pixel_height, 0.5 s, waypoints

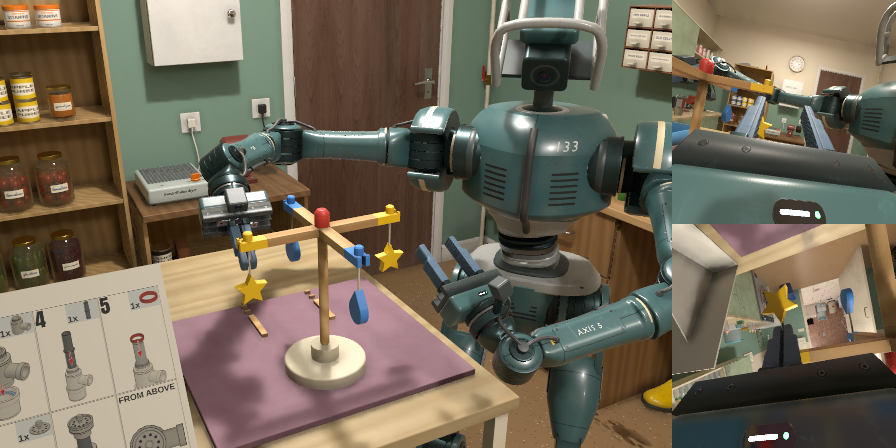R -141 406 888, 29 50 -82, 94 0 33, 2. L 157 411 931, -45 -51 73, 85 0 53, 50. Base. Camera 639, -1 36 93, 100 1 0

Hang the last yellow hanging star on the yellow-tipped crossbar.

R246259233500500500524 L437249228 B500500500
